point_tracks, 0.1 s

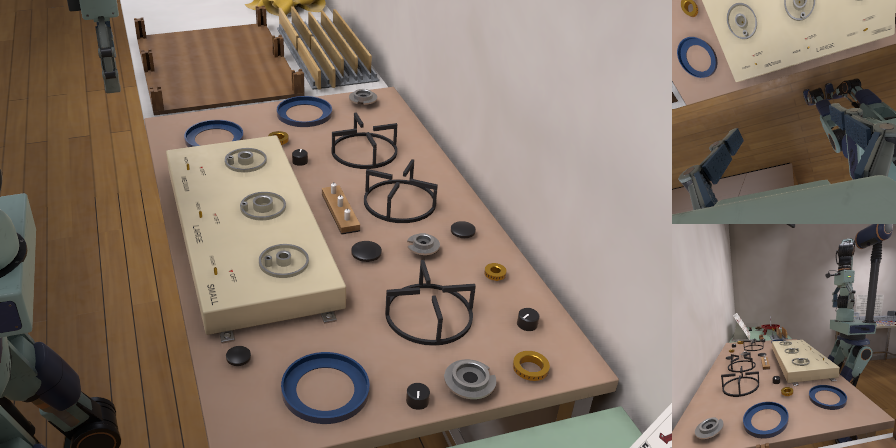R -410 -274 1471, 0 81 59, 27 57 -78, 138. Base. Camera 966, 0 -81 -59
0: (99.4, 9.6, 1.400)
1: (108.2, 55.6, 1.532)
2: (112.6, 92.1, 1.409)
base: (0.000, 0.000, 0.000)

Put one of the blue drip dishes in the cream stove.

0: (99.4, 9.6, 1.400)
1: (108.7, 59.9, 1.517)
2: (112.0, 87.1, 1.425)
